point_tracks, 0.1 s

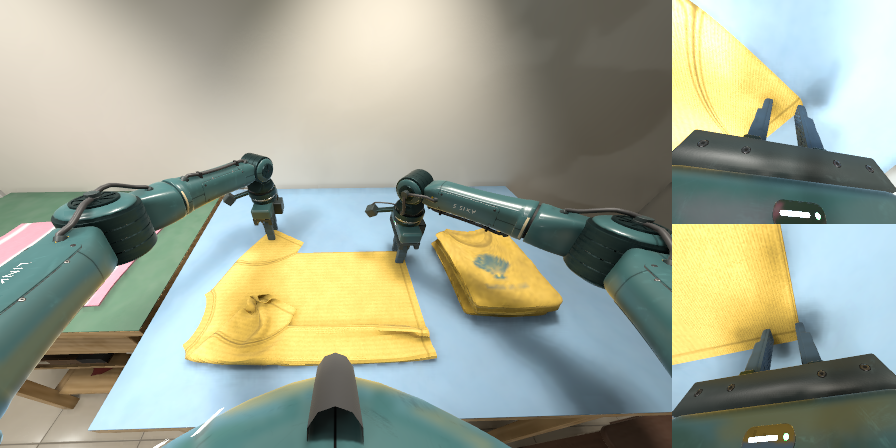R 167 79 632, 0 76 65, -2 -65 76, 32. L -188 21 695, 0 74 67, -2 -67 74, 32. Base. Head 0 41. Camera 624, 0 -75 -66
0: (405.7, 217.9, 0.553)
1: (399.1, 259.6, 0.612)
2: (394.9, 245.1, 0.652)
10: (263.2, 197.2, 0.615)
11: (273.2, 224.3, 0.714)
12: (270.0, 236.4, 0.676)
base: (0.000, 0.000, 0.000)
head: (-0.002, 0.721)

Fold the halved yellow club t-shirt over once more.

0: (405.5, 218.8, 0.555)
1: (398.9, 260.2, 0.614)
2: (394.7, 245.8, 0.653)
10: (263.4, 198.0, 0.616)
11: (273.3, 225.0, 0.716)
12: (270.1, 237.0, 0.677)
